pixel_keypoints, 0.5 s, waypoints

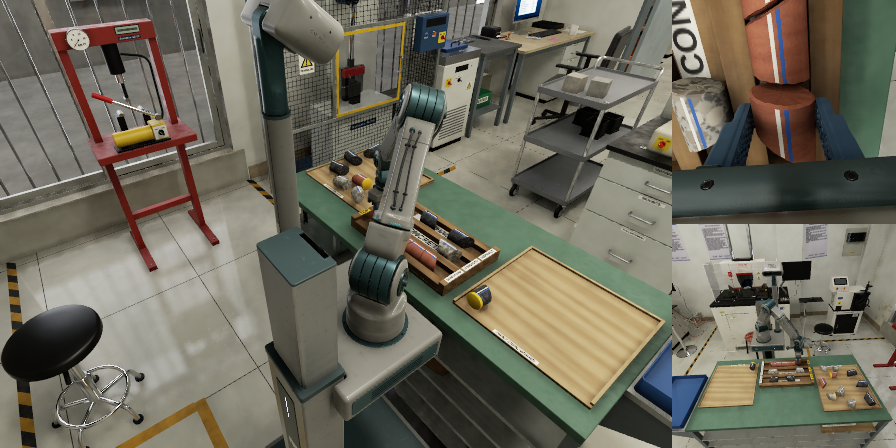R 164 -25 1359, 2 80 60, -81 37 -46, 49. Base. Camera 886, -1 -80 -60

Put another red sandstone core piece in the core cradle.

R548457513552495511539504515
